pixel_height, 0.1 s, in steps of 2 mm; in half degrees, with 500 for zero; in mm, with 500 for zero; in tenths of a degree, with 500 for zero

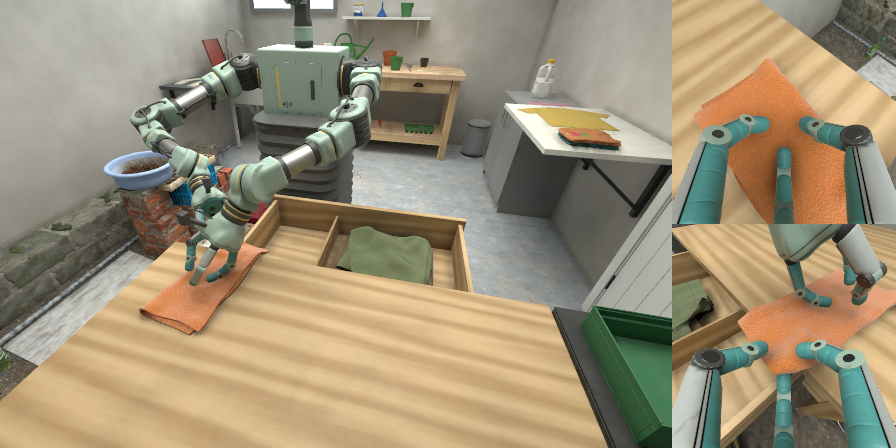R -286 483 640, 49 53 -69, -86 42 -29, 36, tips 0 -29 145, 21 12 145, -22 13 144. L -296 472 491, -55 77 -33, -78 -32 54, 40, tips 0 28 146, 24 -14 146, -24 -14 147. Base. Camera 1358, 0 57 82, 100 -1 0

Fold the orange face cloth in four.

R224234439500500500493t500502500i499499500m502499500 L199274441500500500503t500500500i501499500m496497501
